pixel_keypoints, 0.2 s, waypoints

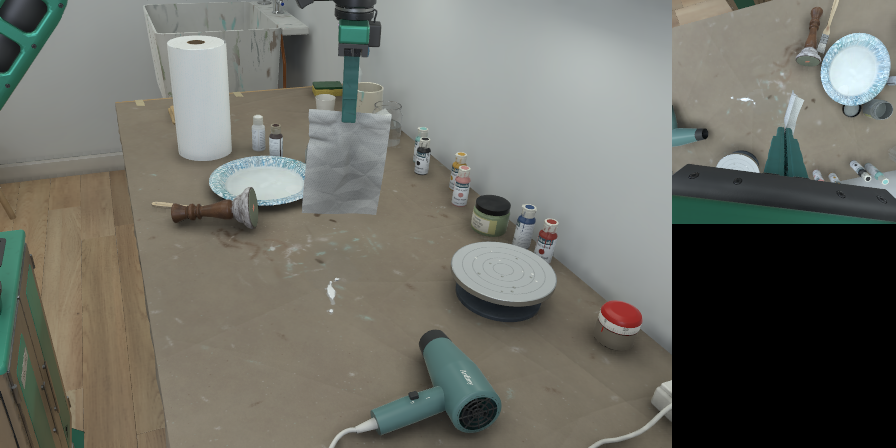R 23 -194 1038, -4 86 51, 2 -51 86, 2. Camera 1400, 4 -86 -51

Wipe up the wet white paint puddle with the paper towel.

R525243476522350479522345475
